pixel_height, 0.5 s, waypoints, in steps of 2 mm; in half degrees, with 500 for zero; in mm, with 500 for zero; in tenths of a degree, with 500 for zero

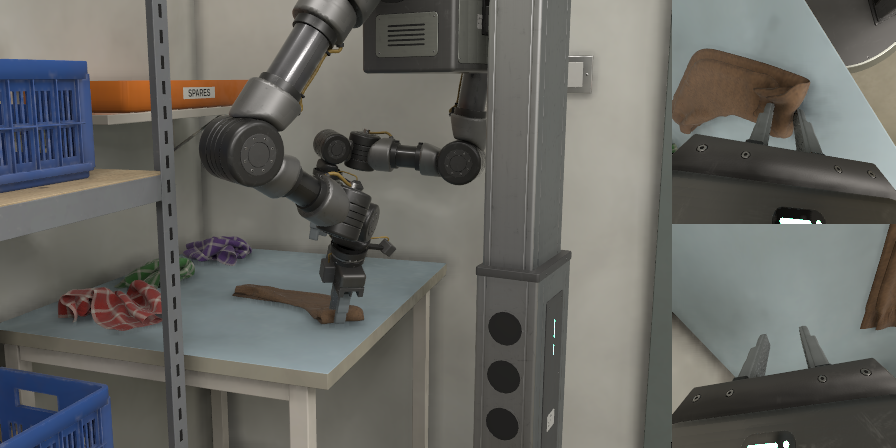R -45 354 1813, -16 98 7, -38 0 -93, 42. L -1 435 1439, -15 93 33, 23 36 -90, 29. Base. Camera 1236, 0 18 98, 100 1 0

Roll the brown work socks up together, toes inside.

R318232441 L337310400500500500491
